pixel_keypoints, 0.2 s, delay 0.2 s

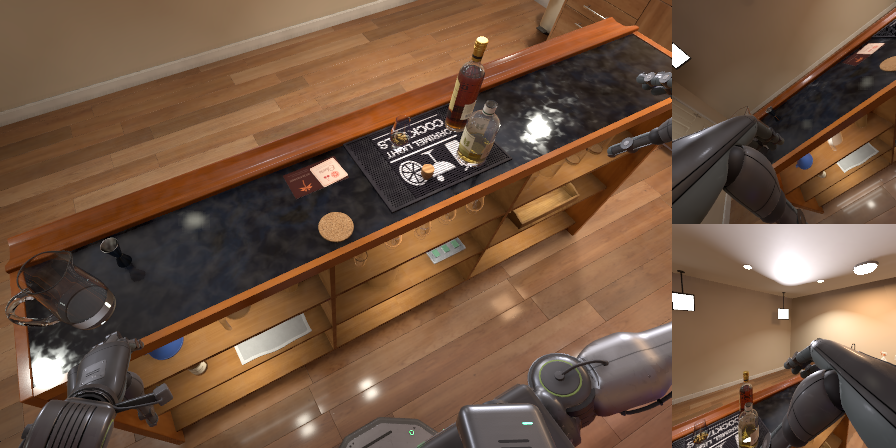R 505 -185 688, -38 -12 92, 45 -89 7, 114, tips 18 -13 147, 25 124 148, 5 125 149, -15 125 145, -33 123 122. L -341 275 711, 1 55 84, 46 74 -49, 114, tips 18 13 147, 25 -124 148, 5 -124 149, -15 -125 145, -33 -123 122. Camera 967, -1 -55 -84

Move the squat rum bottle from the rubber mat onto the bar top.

R830308616740364596774277598 L275704502
